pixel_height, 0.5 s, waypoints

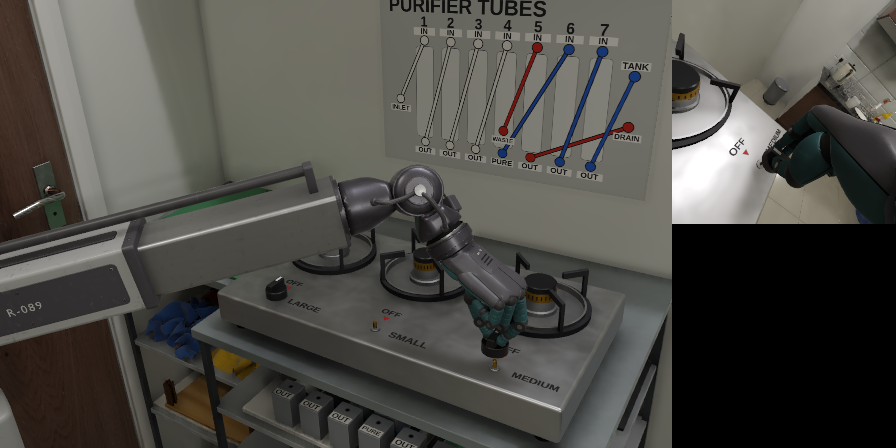R 185 563 786, 1 100 -1, 85 -1 -52, 7, tips 15 37 121, 23 59 122, 7 58 123, -8 29 65, -17 31 57. Base. Camera 706, -3 44 90, 100 7 0

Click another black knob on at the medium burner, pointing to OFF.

R495334135500500500493t502519492i498491497m499490495r500500499l501500501 B500500500
